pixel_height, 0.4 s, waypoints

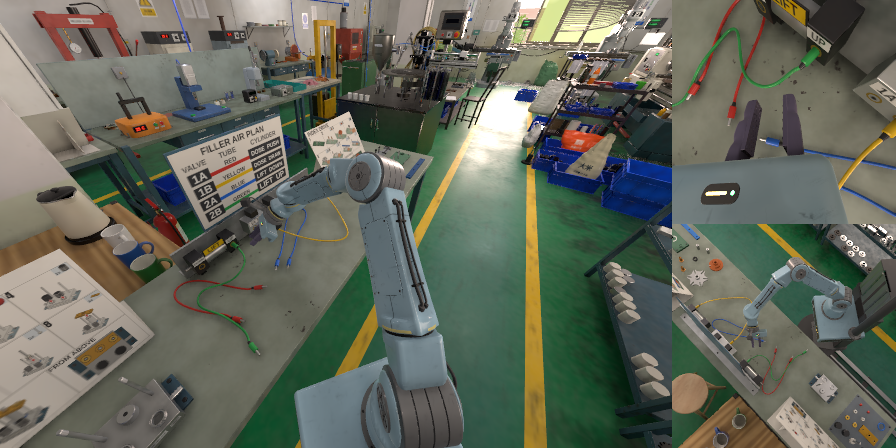R -277 525 537, -72 64 -26, -33 1 94, 26. Camera 642, 0 66 75, 100 0 0

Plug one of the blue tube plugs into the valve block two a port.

R259235112502445496500
